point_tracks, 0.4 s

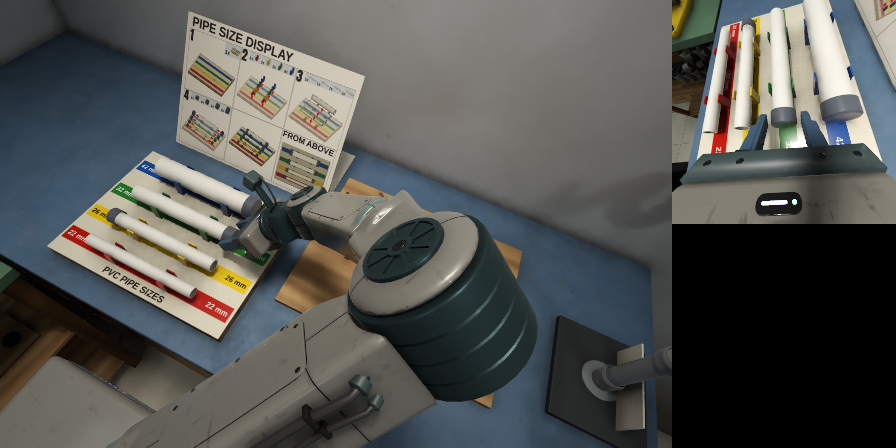R -201 22 714, -74 18 65, 41 -65 64, 47. Base. Camera 1493, 9 -55 -83
0: (271.6, 223.6, 0.636)
1: (223.4, 245.8, 0.693)
2: (243.4, 223.2, 0.736)
base: (0.000, 0.000, 0.000)

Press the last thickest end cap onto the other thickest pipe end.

0: (296.6, 219.1, 0.608)
1: (245.3, 237.8, 0.671)
2: (267.6, 216.4, 0.712)
